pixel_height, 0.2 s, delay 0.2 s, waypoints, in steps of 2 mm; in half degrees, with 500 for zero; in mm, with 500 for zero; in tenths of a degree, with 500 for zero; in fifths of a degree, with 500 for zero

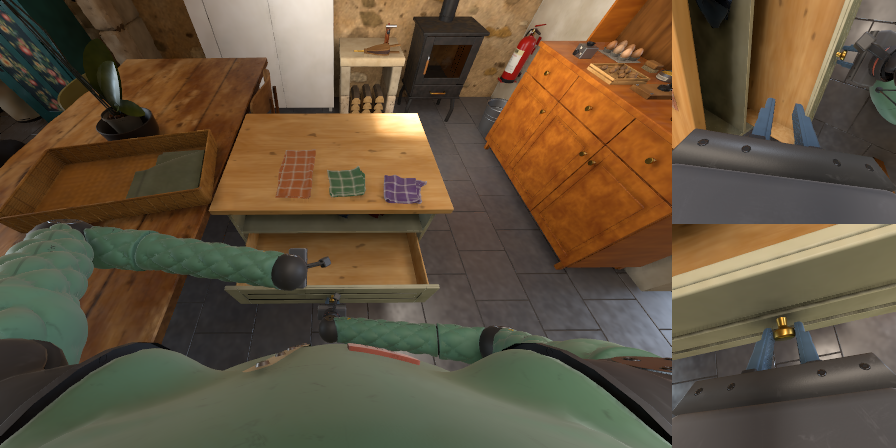R -14 1017 296, 1 74 67, 100 0 -1, 29. L -106 703 321, 4 87 48, 0 48 -88, 26. Base. Head 0 55. Camera 1482, 0 82 57, 100 0 0

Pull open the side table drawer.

R331303233499498500471 L303264389500500500500 B500500500
